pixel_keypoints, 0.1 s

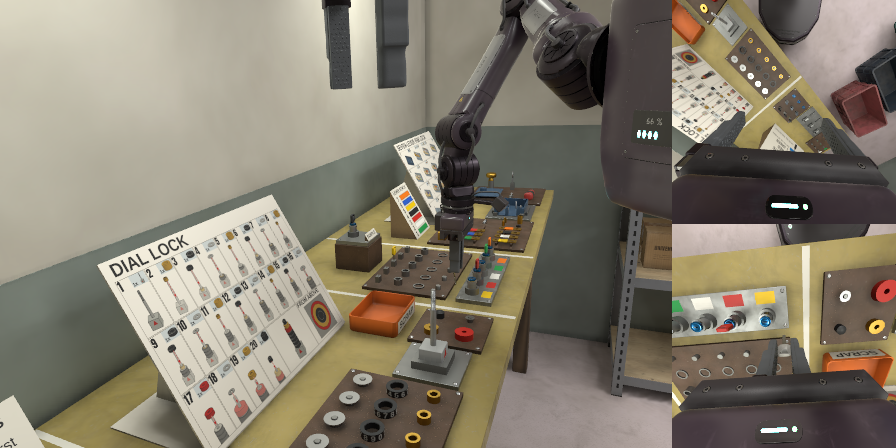R 260 88 1082, 4 96 28, -44 27 -86, 18. L 23 -129 430, 6 96 27, 31 24 -92, 110. Base. Camera 471, -6 -96 -27

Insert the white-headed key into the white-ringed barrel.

R625457501623535499620541506 L520095497558271497503278498 B500500500
